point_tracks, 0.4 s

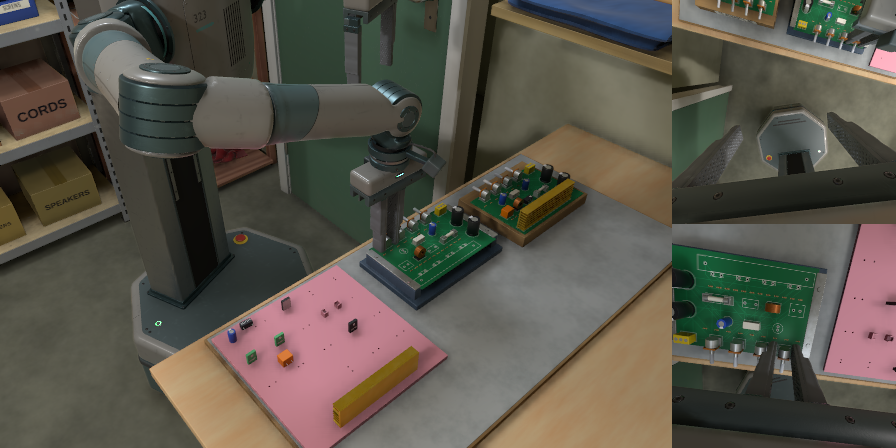R 88 28 1050, 2 77 64, -77 42 -48, 22. L 65 -281 1107, 2 77 64, -47 57 -67, 128. Base. Camera 753, -2 -77 -64
0: (387.5, 183.5, 0.974)
1: (393.5, 233.7, 1.060)
2: (376.3, 243.9, 1.040)
10: (371.0, 7.5, 1.031)
11: (352.1, 88.8, 1.057)
12: (386.2, 56.8, 1.157)
base: (0.000, 0.000, 0.000)

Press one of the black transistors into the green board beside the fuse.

0: (386.9, 180.0, 0.970)
1: (393.2, 230.7, 1.056)
2: (375.9, 240.9, 1.036)
10: (370.5, 7.1, 1.031)
11: (351.7, 88.5, 1.058)
12: (385.9, 56.4, 1.157)
base: (0.000, 0.000, -0.001)
